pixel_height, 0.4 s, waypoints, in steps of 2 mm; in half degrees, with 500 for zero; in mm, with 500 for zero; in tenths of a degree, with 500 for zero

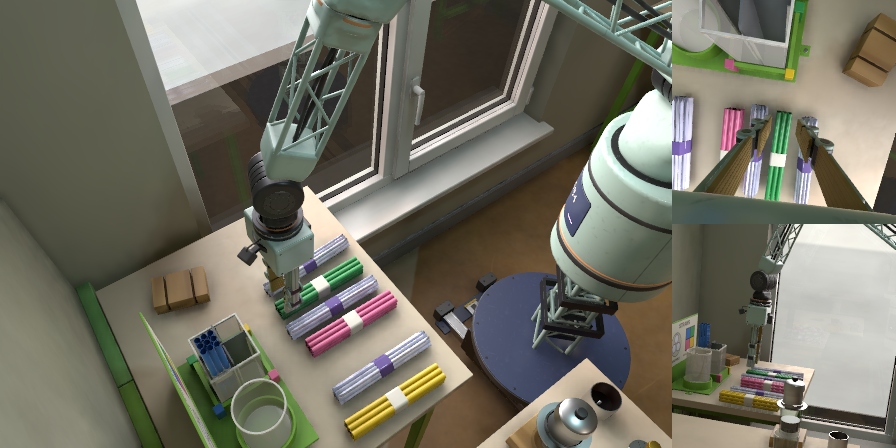R -123 956 564, -5 100 -1, -57 -2 82, 50. Base. Camera 1802, -1 79 62, 100 1 0

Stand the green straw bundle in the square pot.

R284293419501501494500 B500500500
